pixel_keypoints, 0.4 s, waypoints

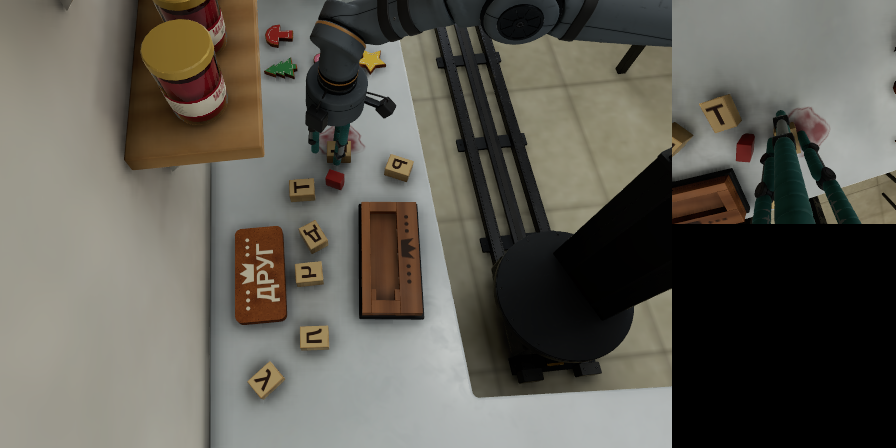R -12 -151 955, -7 41 91, -48 -81 33, 42. Base. Camera 839, -2 -41 -91

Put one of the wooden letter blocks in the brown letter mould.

R499318460502392466489362463
